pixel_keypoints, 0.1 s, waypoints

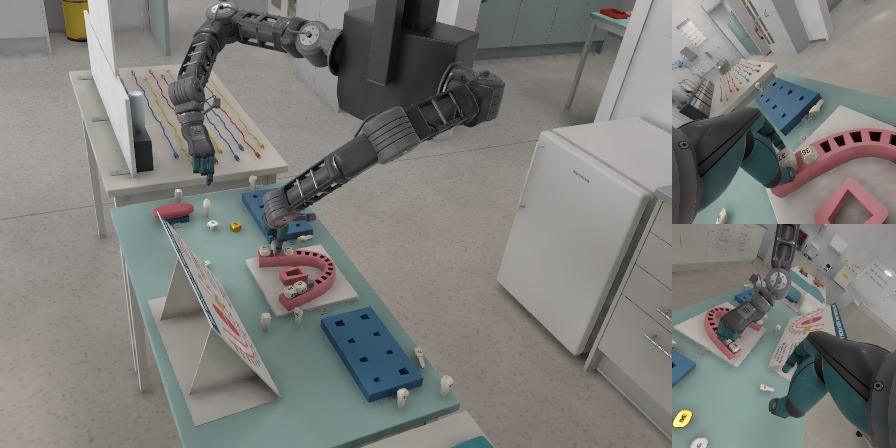R -350 -130 1664, -9 83 55, 43 53 -73, 29, tips 15 17 124, 15 77 125, 6 44 74, -10 40 66. L -161 58 1717, -10 82 56, 19 57 -80, 13, tips 14 -28 124, 15 -67 125, 7 -45 63, -10 -43 56. Base. Camera 1082, 9 -83 -55

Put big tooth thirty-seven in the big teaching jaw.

R368366500367421498372432502t500500500i500500500m500500500r500500500 L443480504442537507440531500t501488497i502512497m500500500r500500500
